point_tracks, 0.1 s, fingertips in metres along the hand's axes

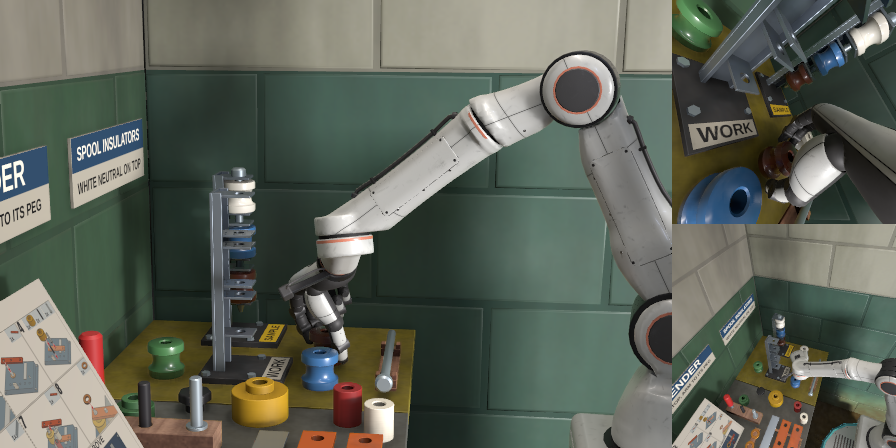R -16 208 1667, 22 86 45, -50 -30 81, 71, tips 22 20 177, 33 113 178, 9 113 178, -14 57 94, -31 56 84. Base. Camera 570, 0 -98 -20
0: (310.3, 284.2, 1.613)
1: (339.1, 351.5, 1.630)
2: (313.7, 330.9, 1.704)
3 thumb: (0.022, 0.020, 0.177)
4 index: (0.033, 0.113, 0.178)
5 middle: (0.009, 0.113, 0.178)
6 ring: (-0.014, 0.057, 0.094)
7 little: (-0.031, 0.056, 0.084)
base: (0.000, 0.000, 0.000)

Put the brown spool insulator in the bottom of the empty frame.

0: (317.0, 281.0, 1.619)
1: (337.4, 352.1, 1.628)
2: (316.5, 330.0, 1.706)
3 thumb: (0.022, 0.021, 0.177)
4 index: (0.033, 0.112, 0.178)
7 little: (-0.030, 0.056, 0.084)
